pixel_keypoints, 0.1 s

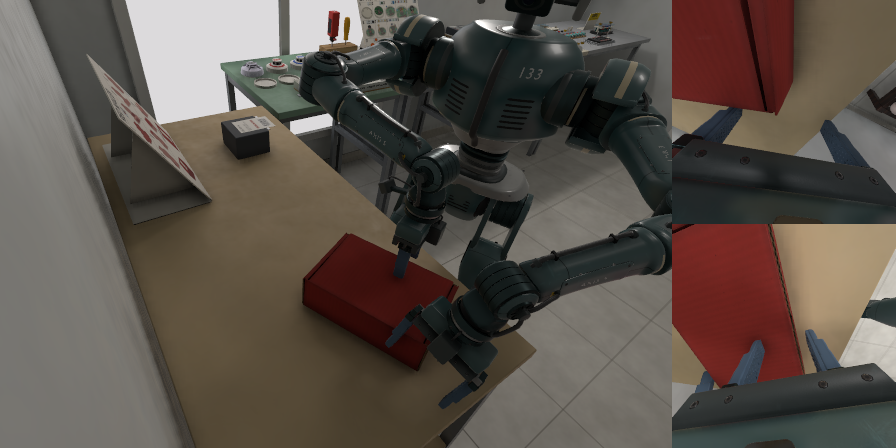R 140 74 730, -10 77 63, 54 -49 68, 59. L 135 236 601, -42 72 56, 64 67 -38, 110. Base. Camera 620, 8 -75 -66

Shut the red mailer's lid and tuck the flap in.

R581492507560576516575544507 L626653499
